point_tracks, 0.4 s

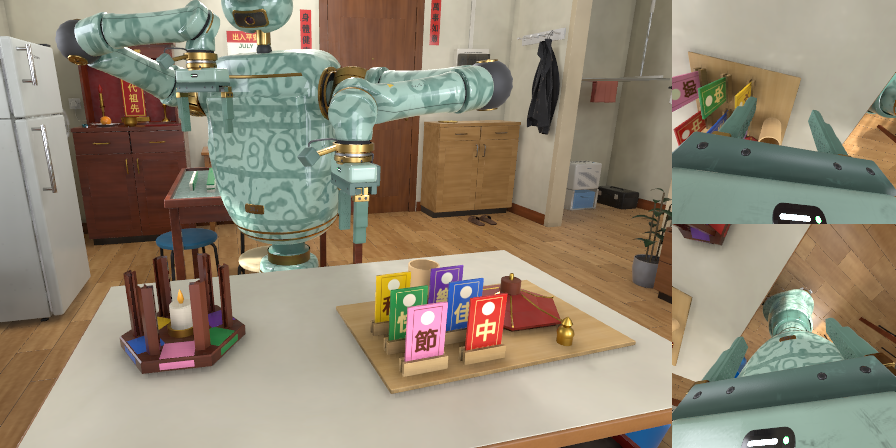R -286 -215 991, 1 96 28, -89 -12 43, 110. L 28 9 792, -1 96 28, -28 -27 92, 74. Base. Camera 403, 0 -96 -28
0: (200.8, 68.3, 0.958)
1: (228.9, 126.5, 0.963)
2: (183.7, 124.9, 1.019)
10: (352.0, 160.1, 0.758)
11: (342.9, 221.1, 0.835)
12: (359.5, 235.9, 0.748)
base: (0.000, 0.000, 0.000)

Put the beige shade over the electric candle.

0: (200.7, 68.3, 0.958)
1: (228.8, 126.5, 0.963)
2: (183.6, 124.9, 1.019)
10: (403.7, 175.7, 0.790)
11: (390.8, 233.0, 0.867)
12: (412.1, 248.5, 0.781)
base: (0.000, 0.000, -0.001)
